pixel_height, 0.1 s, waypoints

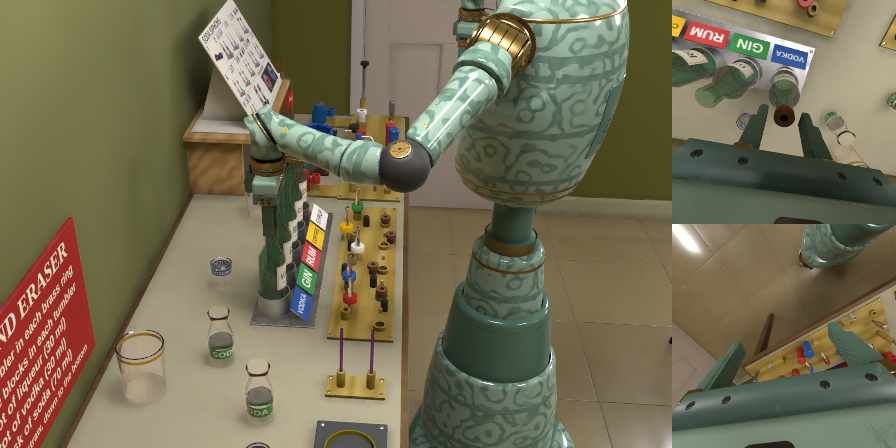R 373 718 2164, 1 100 -1, -41 0 -91, 110. L -127 806 1404, 0 100 0, -7 0 -100, 41. Base. Camera 1011, 0 50 87, 100 -1 0

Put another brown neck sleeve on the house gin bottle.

R467062294501501501500 L281222209500499500500 B500499500
